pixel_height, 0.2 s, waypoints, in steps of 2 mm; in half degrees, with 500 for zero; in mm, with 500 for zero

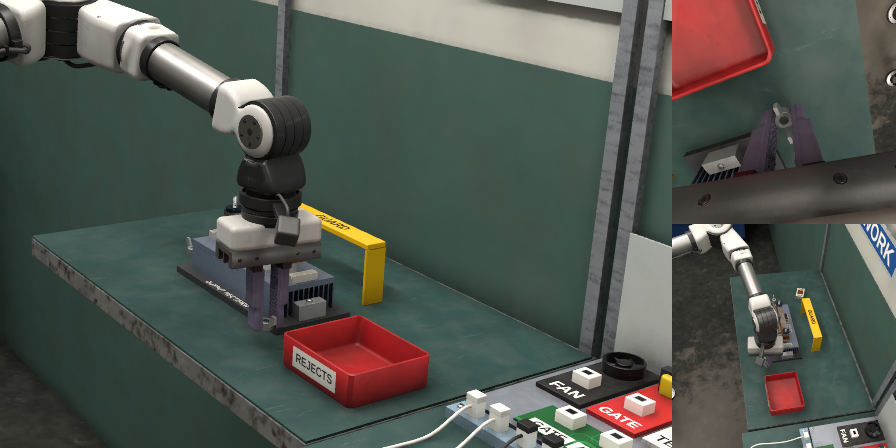R -55 494 1200, 0 100 0, -88 0 -48, 16. Camera 1310, 2 30 95, 100 -5 0

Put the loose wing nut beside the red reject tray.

R262337397500504500485
